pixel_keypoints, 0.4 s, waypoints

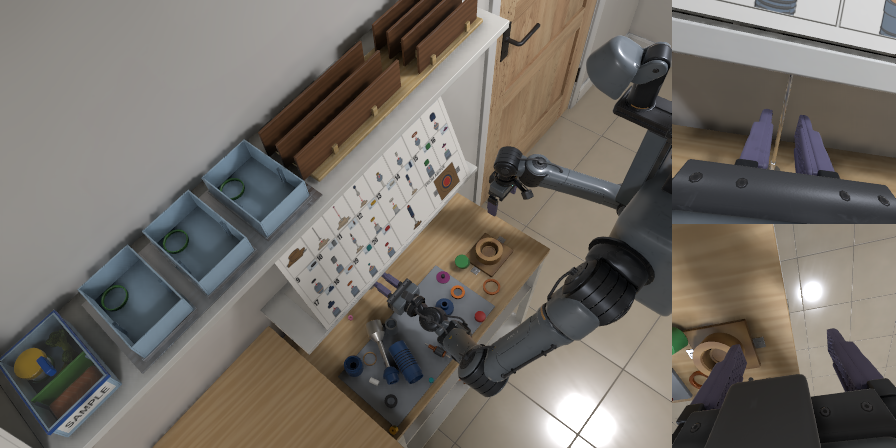R 529 -75 1797, 16 51 85, 67 -69 28, 94. L 130 167 1719, -73 -52 45, 67 -69 28, 27. Base. Camera 1694, -16 -51 -85

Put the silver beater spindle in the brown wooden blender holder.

R667432500 L558599518533558518523574518
